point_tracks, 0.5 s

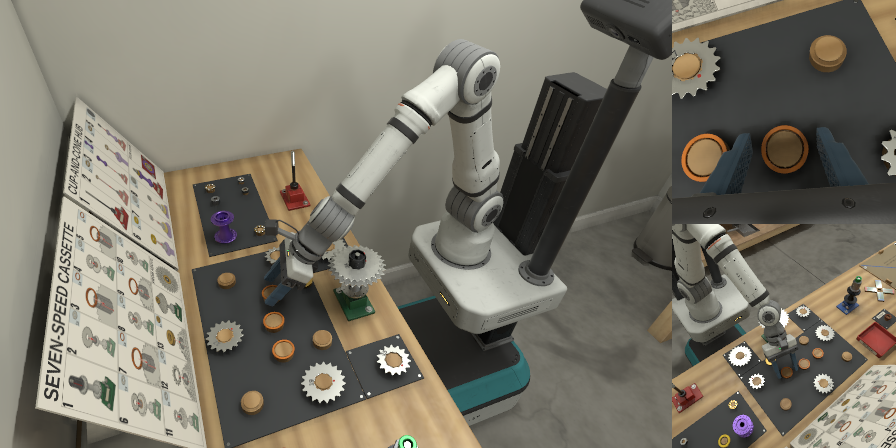R -139 138 949, -59 66 47, -14 -65 75, 57. Camera 762, 3 -75 -66
0: (301.1, 252.0, 0.893)
1: (270.8, 301.2, 0.920)
2: (269.7, 273.9, 0.978)

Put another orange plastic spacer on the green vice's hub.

0: (301.0, 252.5, 0.894)
1: (270.5, 297.2, 0.930)
2: (269.8, 278.4, 0.970)
